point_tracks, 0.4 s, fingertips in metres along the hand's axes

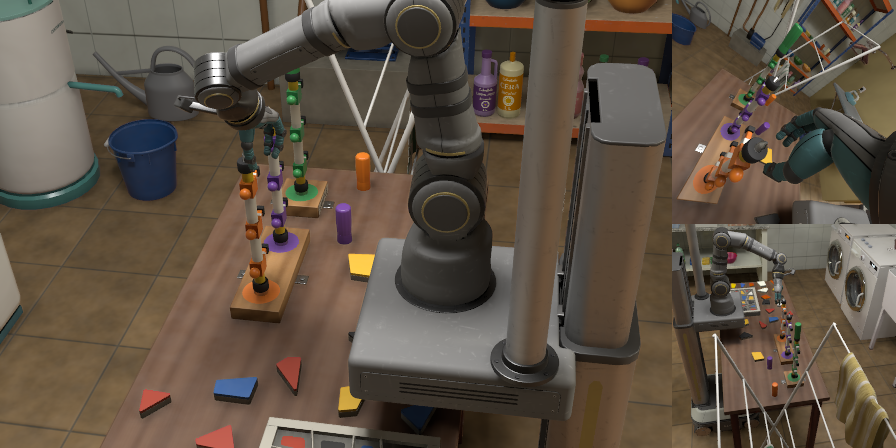R -117 -106 1471, 0 80 60, 53 -51 68, 35, tips 13 16 104, 20 63 106, 5 63 106. Base. Camera 1069, -4 -81 -58
0: (257.1, 89.4, 1.400)
1: (250.9, 164.4, 1.453)
2: (271.2, 148.5, 1.490)
3 thumb: (0.013, 0.016, 0.104)
4 index: (0.020, 0.063, 0.106)
5 middle: (0.005, 0.063, 0.106)
base: (0.000, 0.000, 0.000)

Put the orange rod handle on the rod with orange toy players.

0: (296.8, 86.1, 1.486)
1: (290.3, 159.6, 1.532)
2: (307.6, 140.2, 1.581)
3 thumb: (0.013, 0.009, 0.104)
4 index: (0.020, 0.069, 0.106)
5 middle: (0.005, 0.070, 0.106)
